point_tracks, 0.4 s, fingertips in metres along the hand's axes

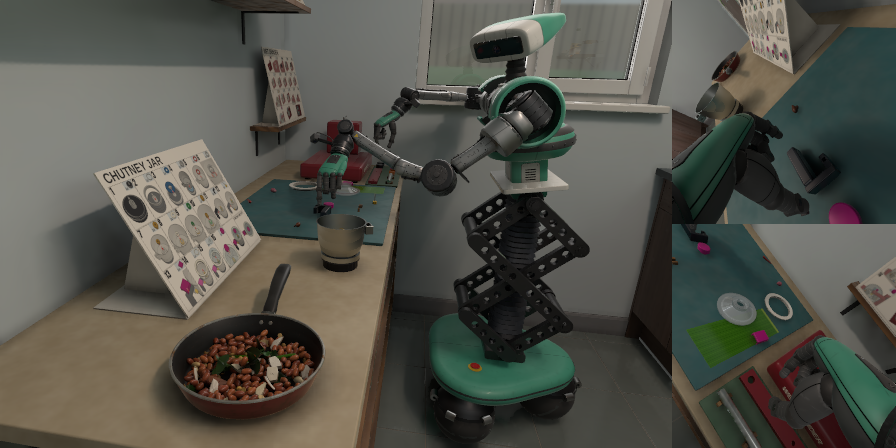R 192 -316 1853, -2 95 31, -96 6 -26, 16, tips 15 25 124, 16 69 125, 6 43 74, -10 40 66, -22 39 60. L -29 -79 1417, -3 96 28, 39 -24 89, 61, tips 14 5 124, 15 -98 126, 7 -44 74, -10 -40 66, -21 -39 59. Base. Camera 1244, 3 -95 -32
0: (384.6, 113.4, 1.815)
1: (387.1, 144.0, 1.857)
2: (378.7, 144.2, 1.848)
3 thumb: (0.015, 0.025, 0.124)
4 index: (0.016, 0.069, 0.125)
5 middle: (0.006, 0.043, 0.074)
6 ring: (-0.010, 0.040, 0.066)
7 little: (-0.022, 0.039, 0.060)
10: (326.7, 158.0, 1.383)
11: (330.9, 194.7, 1.453)
12: (320.0, 199.8, 1.381)
13 thumb: (0.014, 0.005, 0.124)
14 index: (0.015, -0.098, 0.126)
15 middle: (0.007, -0.044, 0.074)
16 ring: (-0.010, -0.040, 0.066)
17 little: (-0.021, -0.039, 0.059)
base: (0.000, 0.000, 0.000)

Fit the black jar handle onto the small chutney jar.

0: (384.6, 113.3, 1.815)
1: (387.1, 143.9, 1.857)
2: (378.7, 144.1, 1.848)
10: (326.3, 159.5, 1.383)
11: (329.0, 195.2, 1.457)
12: (321.1, 201.5, 1.384)
13 thumb: (0.015, 0.005, 0.125)
15 middle: (0.006, -0.043, 0.074)
17 little: (-0.021, -0.039, 0.060)
